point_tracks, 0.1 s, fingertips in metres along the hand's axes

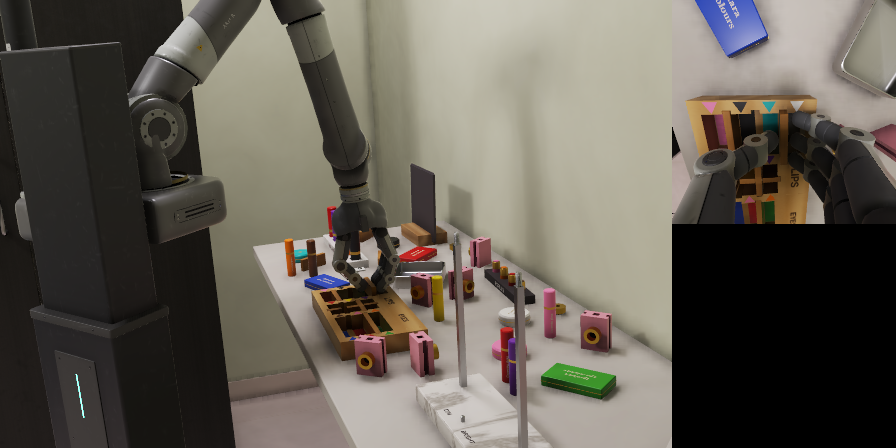R 69 116 1707, 17 95 25, 97 -20 11, 14, tips 0 -19 176, 30 18 178, 0 18 178, -30 17 179. Base. Camera 593, -8 -97 -24
0: (359.0, 223.8, 1.677)
1: (360.4, 280.4, 1.705)
2: (376.1, 277.1, 1.709)
3 thumb: (0.000, -0.019, 0.176)
4 index: (0.030, 0.018, 0.178)
5 middle: (0.000, 0.018, 0.178)
6 ring: (-0.030, 0.017, 0.179)
base: (0.000, 0.000, 0.000)

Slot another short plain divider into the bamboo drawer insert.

0: (358.9, 221.7, 1.676)
1: (360.1, 278.5, 1.704)
2: (376.1, 275.0, 1.708)
3 thumb: (0.000, -0.019, 0.175)
6 ring: (-0.030, 0.018, 0.179)
